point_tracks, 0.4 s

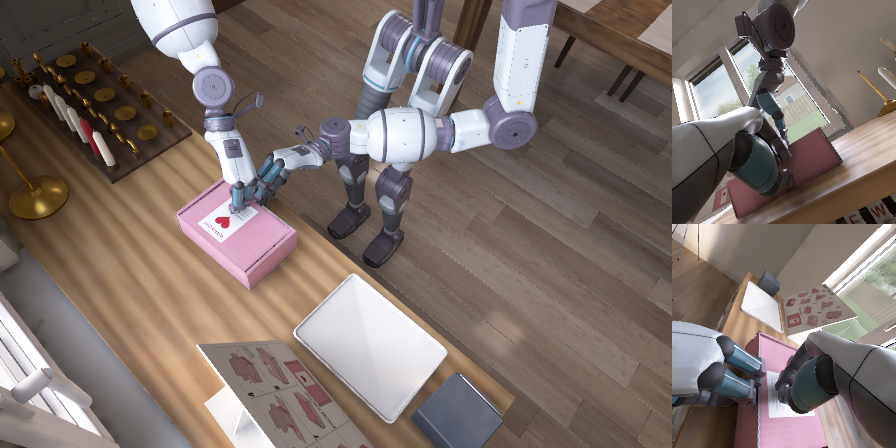R -221 -49 1055, -18 68 71, 41 71 -57, 0, tips 19 52 152, 30 63 154, 6 63 154. L -181 -68 1124, -58 81 10, 31 11 95, 16, tips 21 -40 153, 30 -76 155, 6 -76 154. Camera 1720, 6 -55 -83
0: (239.1, 160.2, 0.969)
1: (236.3, 198.2, 1.061)
2: (238.9, 204.3, 1.049)
3: (0.019, 0.052, 0.152)
4: (0.030, 0.063, 0.154)
5: (0.006, 0.063, 0.154)
10: (288.4, 154.0, 1.112)
11: (263.3, 196.2, 1.141)
12: (256.5, 193.8, 1.107)
13: (0.021, -0.040, 0.153)
14: (0.030, -0.076, 0.155)
15: (0.006, -0.076, 0.154)

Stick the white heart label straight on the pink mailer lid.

0: (215.4, 187.4, 0.919)
1: (214.5, 224.7, 1.010)
2: (217.0, 231.4, 0.999)
3: (0.023, 0.062, 0.148)
4: (0.029, 0.056, 0.151)
5: (0.006, 0.060, 0.152)
10: (288.3, 154.2, 1.112)
11: (263.3, 196.4, 1.141)
12: (256.4, 193.9, 1.106)
13: (0.021, -0.039, 0.153)
14: (0.030, -0.076, 0.154)
15: (0.006, -0.076, 0.155)
